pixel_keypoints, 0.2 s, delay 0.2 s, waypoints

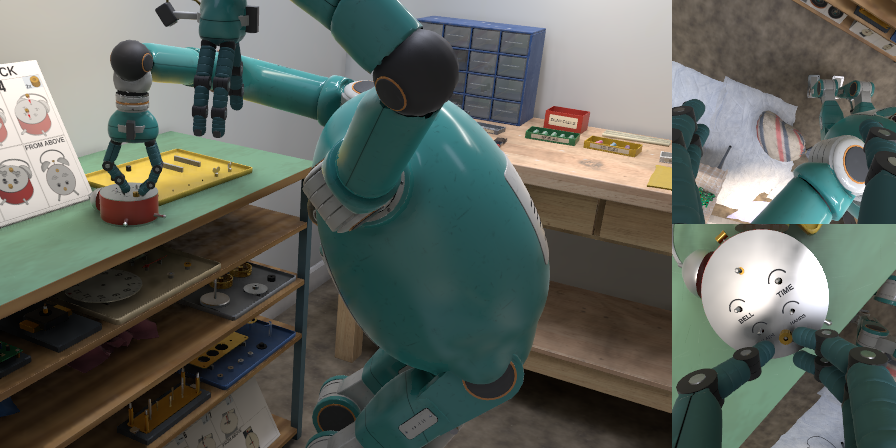R -379 -72 1485, -7 93 36, 99 2 14, 15, tips 0 -17 145, 12 15 147, -12 15 146. L -143 -144 1006, -6 93 36, 11 -35 93, 126, tips 0 75 145, 12 -74 147, -12 -74 147. Base. Camera 559, 6 -93 -36

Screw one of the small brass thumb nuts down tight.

R298355502289447502311448502t500500500i500500500m500500500 L388187500 B500500500
